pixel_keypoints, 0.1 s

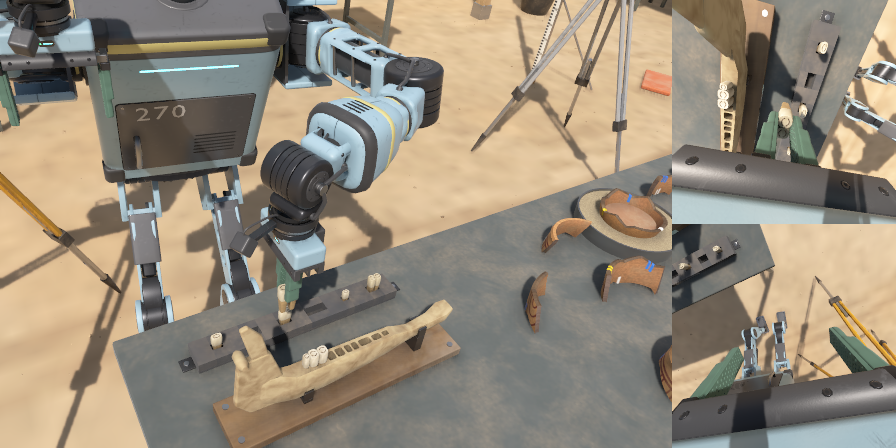R -383 -158 783, -11 77 62, -92 16 -36, 110. L -73 97 845, -11 77 63, -50 -59 63, 16. Camera 1571, 11 -77 -62

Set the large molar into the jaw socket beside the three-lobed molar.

R209205500 L488514466477600463484614474
